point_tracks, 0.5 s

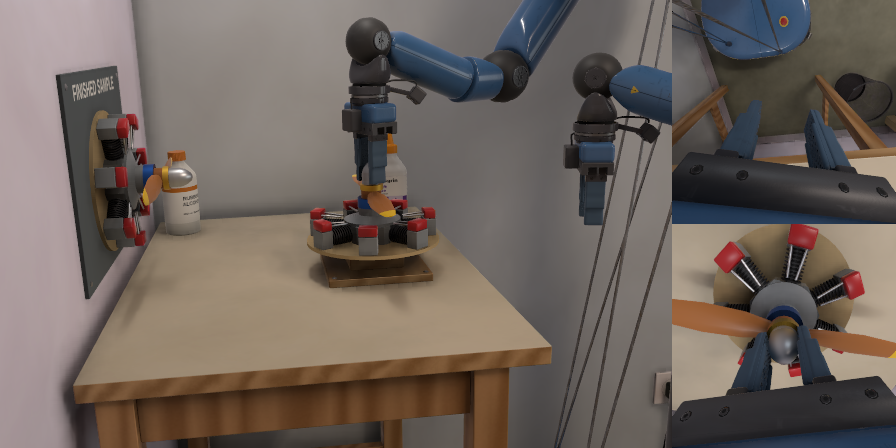R 60 -85 1231, 3 97 24, 48 20 -85, 31. L 424 -18 1190, 4 97 25, -19 25 -95, 49. Base. Camera 396, -4 -97 -25
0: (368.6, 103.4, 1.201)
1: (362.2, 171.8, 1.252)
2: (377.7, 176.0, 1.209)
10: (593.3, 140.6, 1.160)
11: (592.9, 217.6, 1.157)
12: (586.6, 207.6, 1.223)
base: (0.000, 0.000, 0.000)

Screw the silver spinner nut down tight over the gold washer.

0: (368.3, 103.1, 1.201)
1: (373.4, 172.5, 1.239)
2: (365.9, 174.5, 1.223)
